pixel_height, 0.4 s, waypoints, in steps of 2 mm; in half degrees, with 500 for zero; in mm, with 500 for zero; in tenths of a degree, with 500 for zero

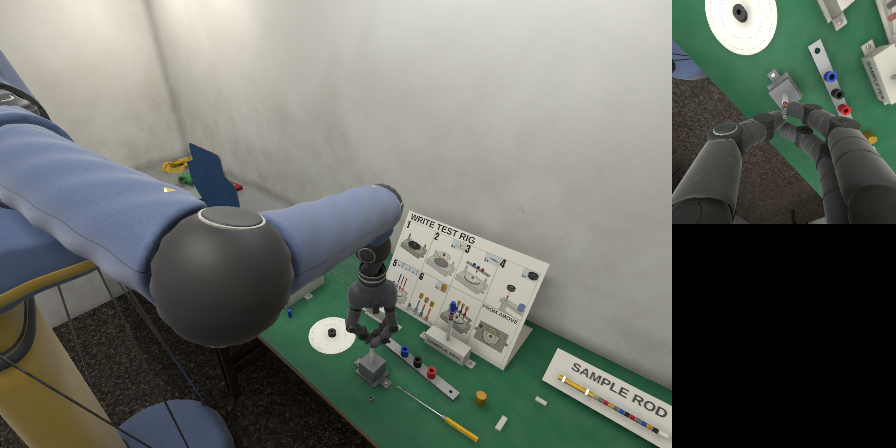R 51 700 620, 0 100 -1, 100 0 9, 0, tips 0 -10 176, 15 12 178, -15 4 175. Base. Camera 1653, -3 52 85, 100 5 0

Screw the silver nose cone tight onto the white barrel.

R371336476500517500500t500498500i500502500m500503500 B500500500
